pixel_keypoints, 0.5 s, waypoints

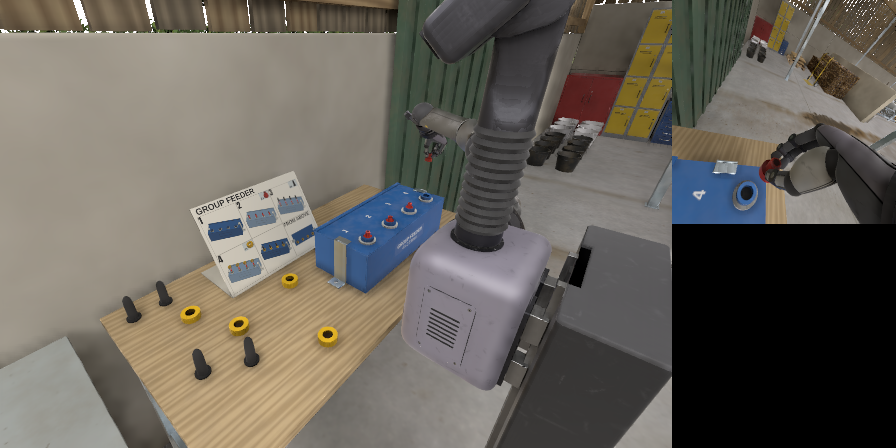R 343 -253 1184, -11 65 75, 95 -16 27, 9, tips 13 27 105, 20 50 106, 5 49 105, -8 35 49. Base. Camera 713, 0 -86 -50

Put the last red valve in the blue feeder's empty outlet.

R603394551590433548594432545t501505499i499496498m500499499r500500500 B500500500
